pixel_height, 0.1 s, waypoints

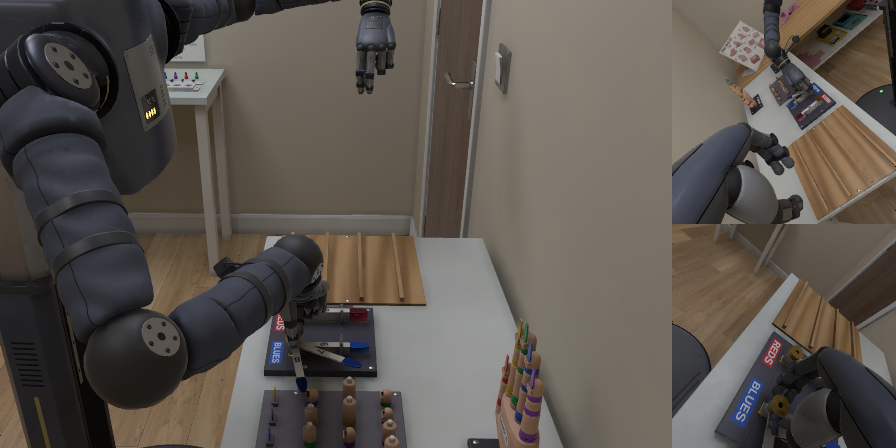R -66 653 900, -1 100 -1, 2 1 100, 17, tips 14 31 124, 24 62 125, 6 63 125, -10 40 59, -21 40 54. L 62 364 1351, 0 100 0, 6 0 100, 30, tips 15 -24 124, 24 -69 125, 7 -69 125, -10 -40 66, -21 -39 60. Camera 699, 0 45 89, 100 0 0

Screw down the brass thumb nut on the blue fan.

R292333044500528499485t503513496i499492498m500495498r500501499l500501499 L365083334500500500501t500500500i500499500m500500500r500500500l500500500
